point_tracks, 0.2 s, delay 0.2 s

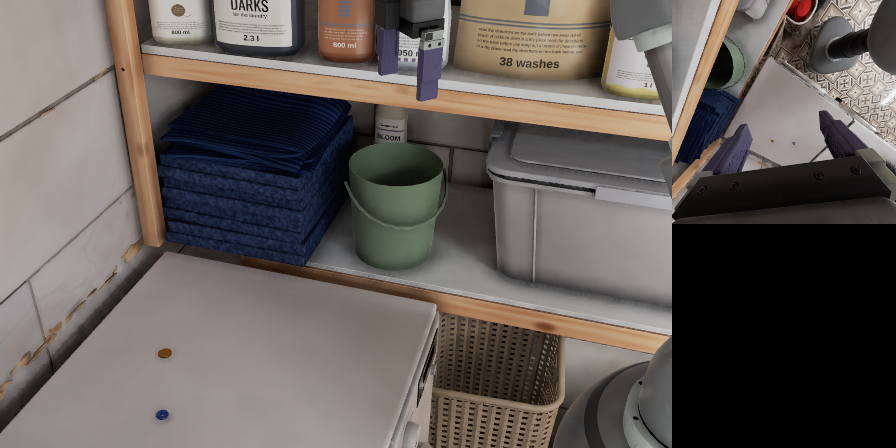R 98 -203 1084, 0 85 53, 45 48 -76, 94. Camera 872, 0 -85 -53
0: (409.9, -10.2, 1.020)
1: (385.4, 63.5, 1.127)
2: (428.0, 91.1, 1.041)

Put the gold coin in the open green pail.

0: (408.6, 26.9, 1.047)
1: (384.8, 95.5, 1.154)
2: (426.3, 124.9, 1.068)
